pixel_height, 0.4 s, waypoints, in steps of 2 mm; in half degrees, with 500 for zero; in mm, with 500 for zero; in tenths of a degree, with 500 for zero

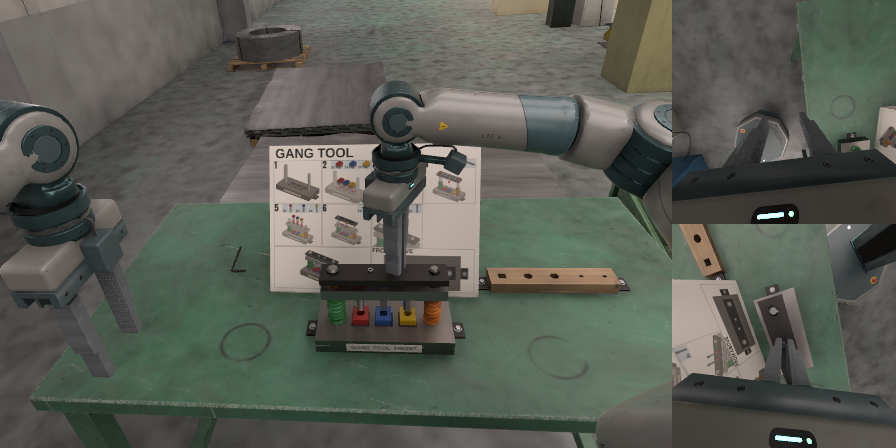R 67 469 593, 0 100 0, -51 0 -86, 9. L -294 397 378, -1 100 0, 9 0 100, 57. Base. Camera 1485, -4 54 84, 100 7 0

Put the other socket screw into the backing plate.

R395264507500535499491 L115343544500500500500 B500500500
